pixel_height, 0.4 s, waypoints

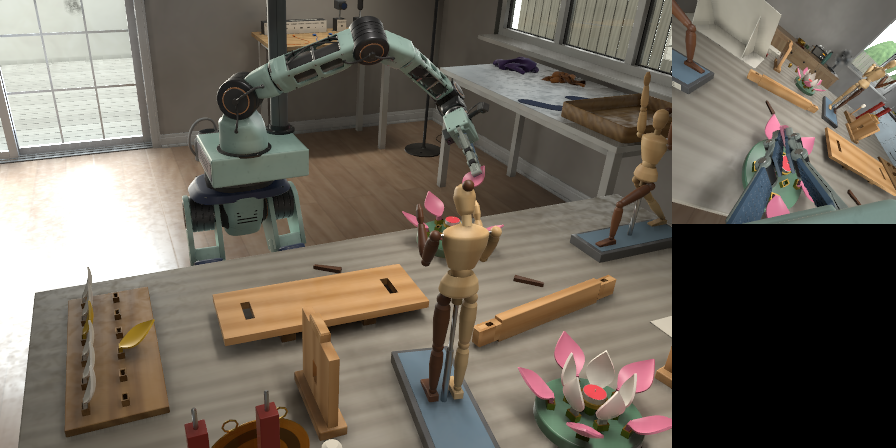R 381 604 1473, 16 47 -87, -52 -70 -48, 6. Base. Camera 790, 1 46 89, 100 -2 0

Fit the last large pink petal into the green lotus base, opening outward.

R480187126498496497494 B500500500
